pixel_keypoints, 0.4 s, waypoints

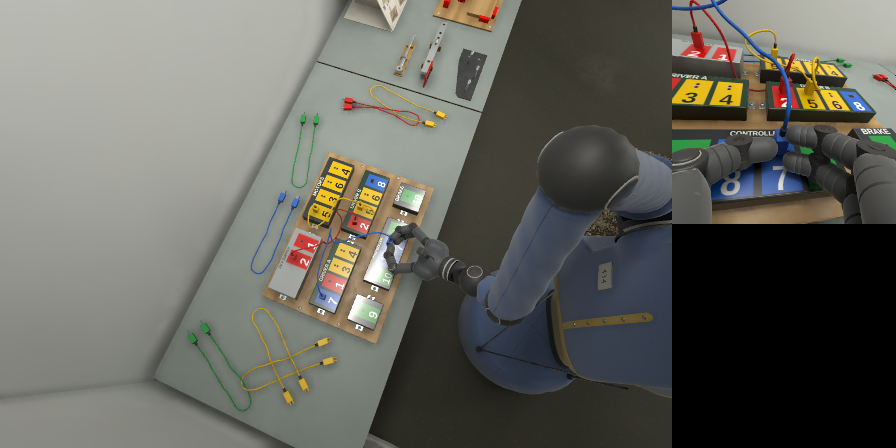R 159 51 1132, -67 -33 66, 53 -84 12, 6, tips 0 -18 160, 15 11 162, -15 10 164. Base. Camera 2005, -5 -32 -95

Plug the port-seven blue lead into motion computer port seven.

R588550510552530510556522509t500521487i500482488m500479486 B500500500
